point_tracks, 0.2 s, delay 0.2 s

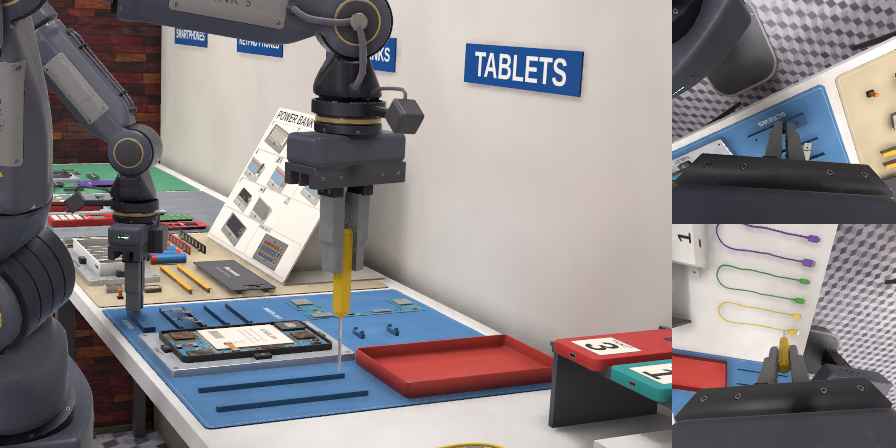R 7 33 1071, -4 98 18, -77 9 -63, 15. L -294 113 1638, -4 98 18, 11 -18 98, 5. Base. Camera 1301, 4 -98 -18
0: (346.7, 132.2, 1.050)
1: (355.8, 255.4, 1.082)
2: (327.7, 259.3, 1.060)
10: (133.9, 219.9, 1.616)
11: (136.0, 298.4, 1.650)
12: (131.2, 302.6, 1.626)
base: (0.000, 0.000, 0.000)

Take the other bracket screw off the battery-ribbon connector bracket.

0: (346.7, 132.1, 1.050)
1: (349.9, 256.1, 1.078)
2: (333.8, 258.3, 1.065)
10: (133.6, 222.9, 1.616)
11: (135.6, 301.3, 1.651)
12: (130.8, 305.7, 1.626)
